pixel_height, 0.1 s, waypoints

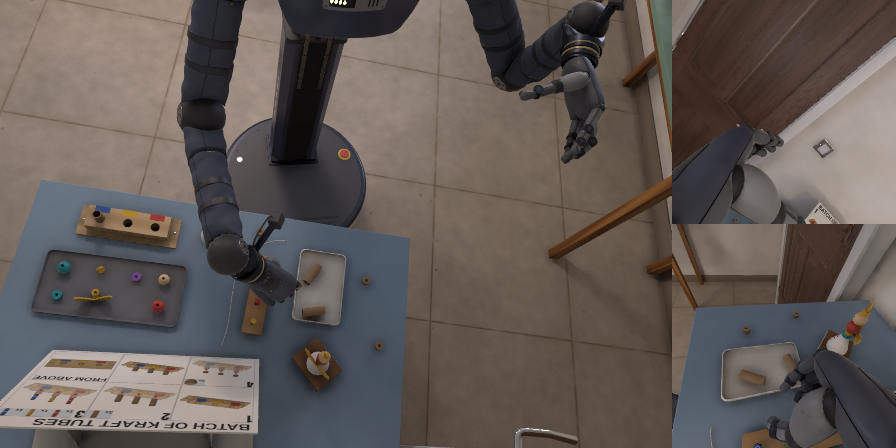R 72 1092 325, 10 90 42, 77 20 -61, 18, tips 15 23 124, 15 70 125, 6 44 74, -10 40 66, -21 39 59. L 459 659 465, -79 13 -60, -61 -5 79, 96, tips 15 12 123, 21 -106 124, 4 -106 125, -13 -107 122, -28 -104 102. Camera 1194, 16 92 37, 99 -17 0

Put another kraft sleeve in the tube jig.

R305282052514496484499t500501500i500500500m500500500r500500500l500500500 L549121536500500500500
